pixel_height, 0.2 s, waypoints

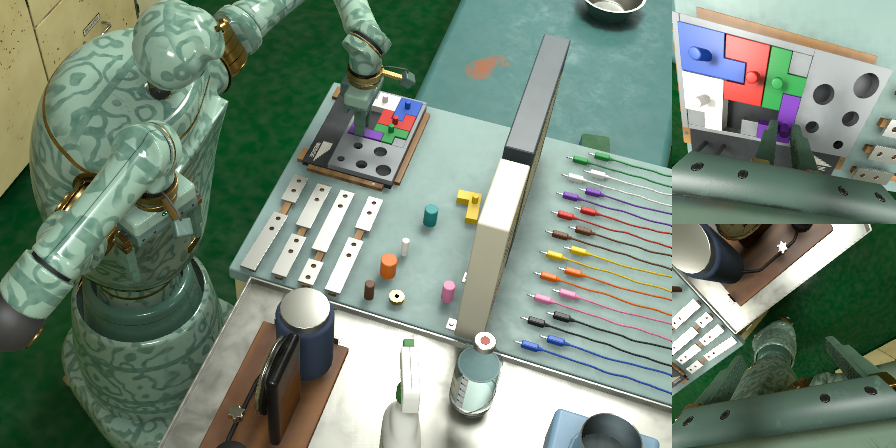R -233 1092 893, 0 100 0, -68 0 -74, 110. L 84 1315 1414, 0 100 -1, -35 0 -94, 19. Base. Camera 1359, 2 75 66, 100 -2 0

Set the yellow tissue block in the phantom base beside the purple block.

R163249267500500500500 L361120058500499500500 B500500500
